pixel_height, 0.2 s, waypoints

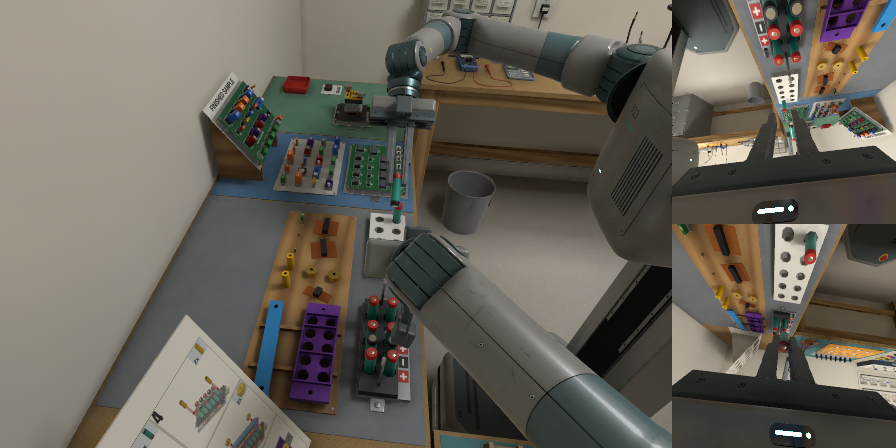R 136 484 679, -8 65 -76, 99 0 -10, 17. L 127 486 483, 9 63 77, -99 0 11, 28. Base. Camera 669, 2 67 75, 100 -3 0

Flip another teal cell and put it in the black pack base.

R399178198474501503491 L405234196525500497500 B500500500
